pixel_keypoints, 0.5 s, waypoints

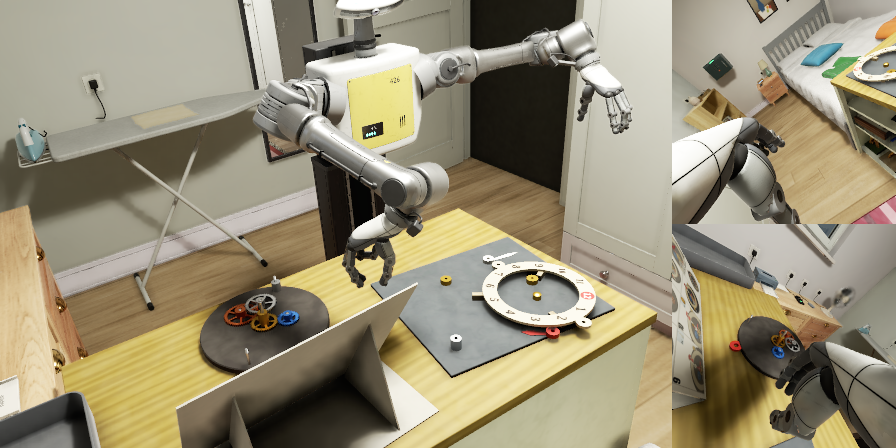R 72 112 1129, 11 87 48, -96 -3 27, 29, tips 15 28 134, 26 73 135, 7 73 135, -11 43 71. L 694 -269 1483, 11 87 48, -49 -37 79, 104, tips 9 10 133, 25 -112 135, 7 -113 135, -11 -113 131. Base. Camera 762, -11 -87 -48

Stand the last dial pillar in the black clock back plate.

R558512471574586483549597459t500500500i500500500m500500500r500501500 L764281500 B500500500
